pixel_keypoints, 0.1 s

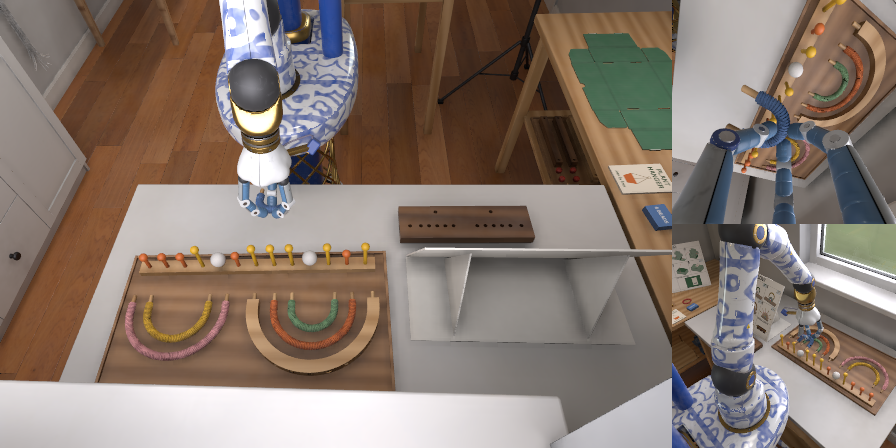R -121 -28 816, -2 68 74, -6 73 -68, 13, tips 0 -18 147, 11 6 145, -11 6 145. Base. Camera 836, -4 -59 -81

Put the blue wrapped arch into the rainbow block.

R459371525461450507459460516t500512495i497492497m505492496 B500500500
